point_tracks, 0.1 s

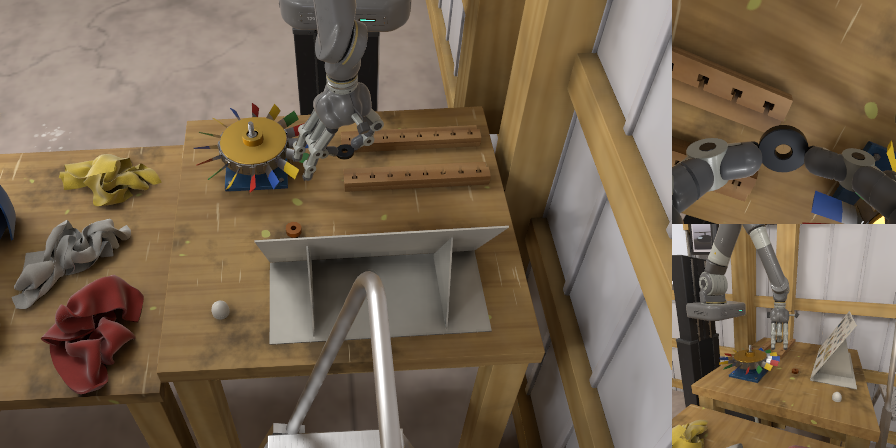R 18 -156 1557, 3 64 77, -92 31 -22, 30, tips 0 -28 158, 30 95 176, 0 25 160, -30 95 176. Base. Camera 1217, -3 -63 -77
0: (342.1, 105.7, 1.465)
1: (354.4, 145.5, 1.563)
2: (332.5, 152.4, 1.551)
3: (0.000, -0.028, 0.158)
4: (0.030, 0.095, 0.176)
5: (0.000, 0.025, 0.160)
6: (-0.030, 0.095, 0.176)
base: (0.000, 0.000, 0.000)

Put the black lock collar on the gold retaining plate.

0: (312.7, 94.7, 1.464)
1: (323.3, 135.9, 1.561)
2: (307.8, 140.7, 1.553)
3: (0.000, -0.023, 0.156)
4: (0.030, 0.096, 0.176)
5: (0.000, 0.017, 0.157)
6: (-0.030, 0.096, 0.176)
